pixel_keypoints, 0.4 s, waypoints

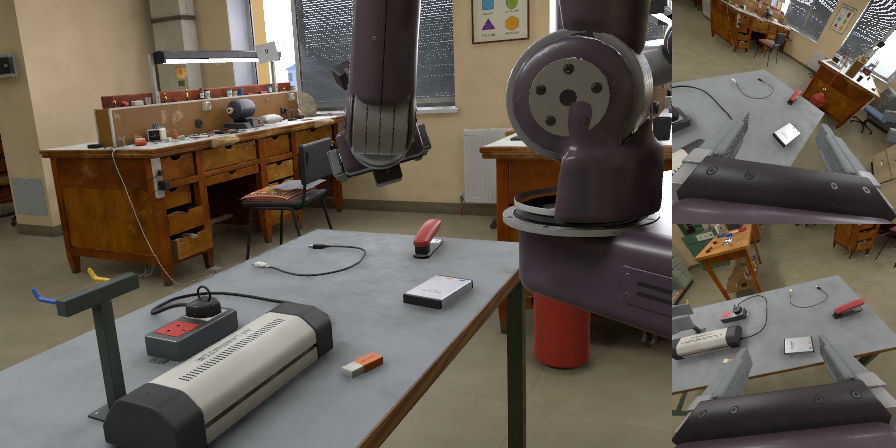R 308 -145 956, -69 43 58, 54 -23 81, 94. L 58 -87 861, 6 7 100, 96 -27 -4, 94. Base. Camera 1220, -7 -97 -22

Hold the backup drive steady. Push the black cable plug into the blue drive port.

R778289501 L542377501 B586411603
